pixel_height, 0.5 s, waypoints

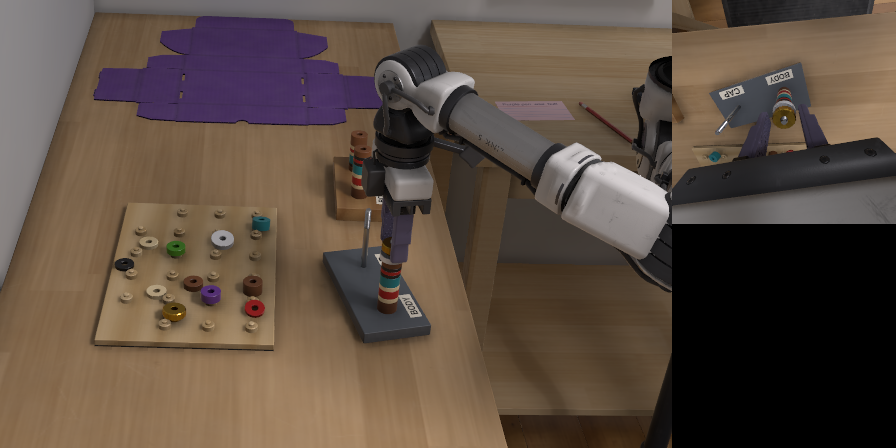R 119 746 1176, 1 100 1, 21 1 -98, 38. Base. Camera 866, 3 52 85, 100 -6 0

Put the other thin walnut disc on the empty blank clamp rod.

R388213160501489498500 B499500500
